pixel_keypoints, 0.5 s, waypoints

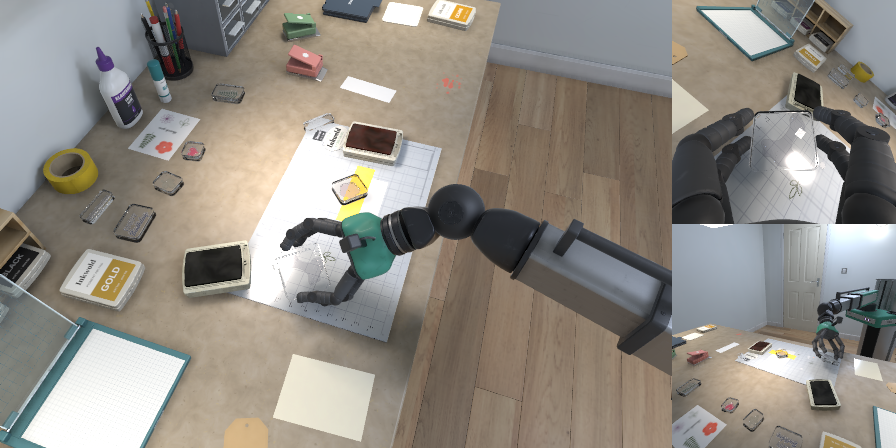R -51 69 733, -85 34 41, -31 -94 15, 64, tips 18 -40 146, 18 40 146, -18 43 147, -18 -45 147. Camera 714, 0 -58 -82

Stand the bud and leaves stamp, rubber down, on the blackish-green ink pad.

R541575449482606517464532457t500500500i500500500m500487499r500516499
